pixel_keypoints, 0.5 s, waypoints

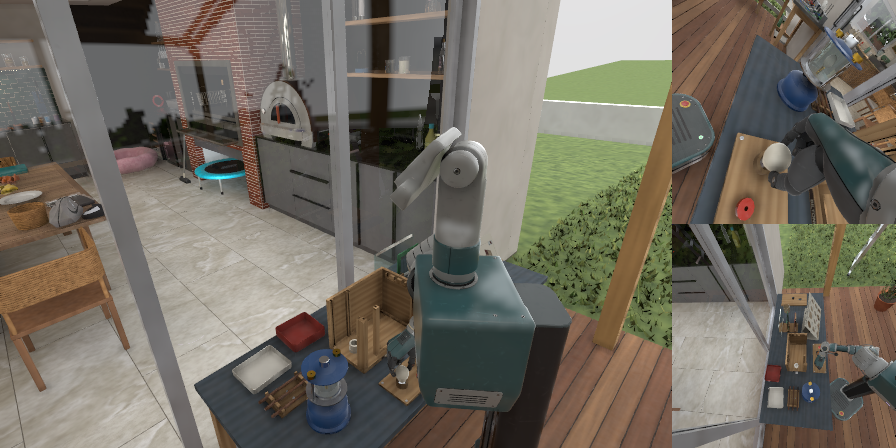R 211 475 1244, 4 90 43, -92 20 -33, 27, tips 15 17 124, 16 73 125, 6 44 75, -10 40 66, -21 39 59. Base. Camera 1803, -5 -90 -43

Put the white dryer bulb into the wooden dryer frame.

R565674500568714498559719502t501515497i501485497m500500495r500500495l501502496
